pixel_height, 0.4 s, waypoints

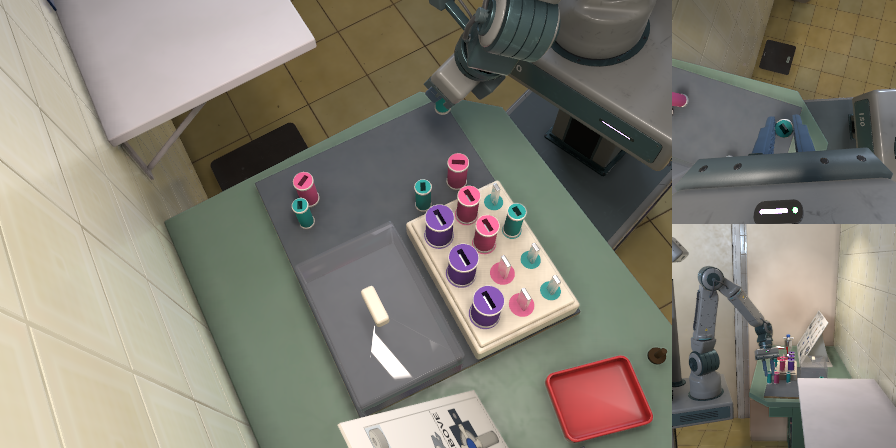R 50 765 551, -33 89 31, 69 0 73, 23. Camera 874, -12 91 41, 99 13 0

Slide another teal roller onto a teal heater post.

R458103143499450499477
